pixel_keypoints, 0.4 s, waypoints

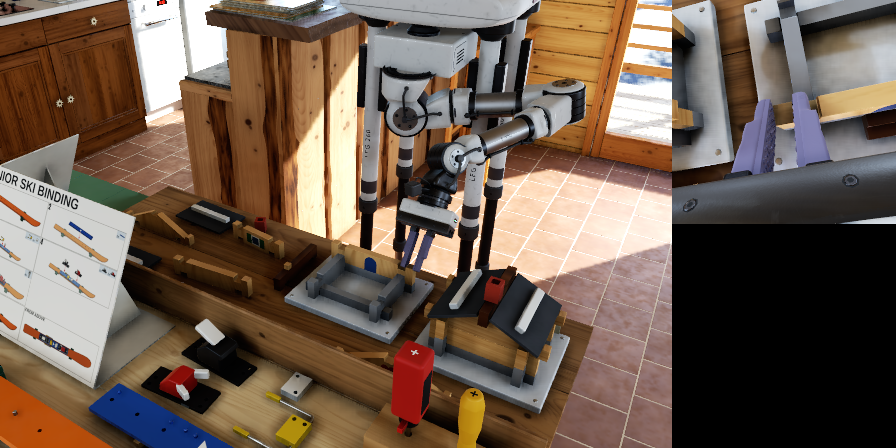R 150 79 1191, -33 94 -7, -85 -27 45, 15. Base. Camera 750, 0 -86 -52

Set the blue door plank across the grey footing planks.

R593473501585564497563552503
